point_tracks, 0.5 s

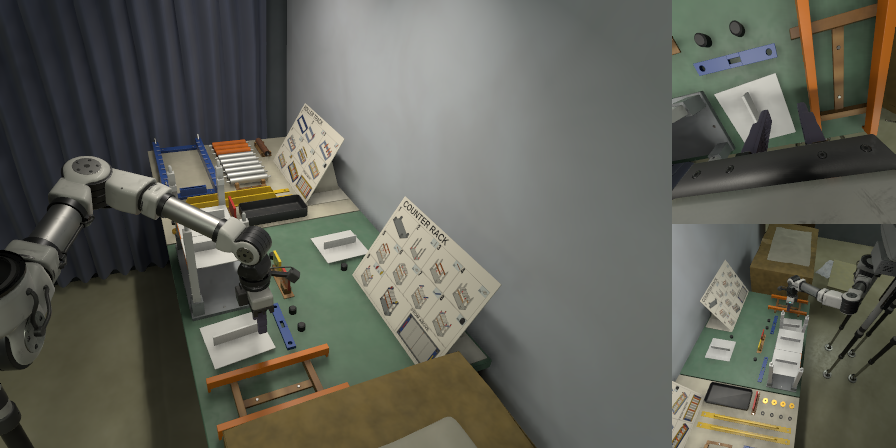R -180 230 1058, -3 83 56, 40 52 -75, 38. Base. Camera 908, 6 -84 -55
0: (255.0, 282.1, 0.991)
1: (255.4, 312.2, 1.080)
2: (262.0, 329.0, 1.036)
base: (0.000, 0.000, 0.000)

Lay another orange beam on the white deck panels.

0: (267.1, 316.1, 0.985)
1: (265.0, 344.4, 1.072)
2: (272.1, 362.6, 1.028)
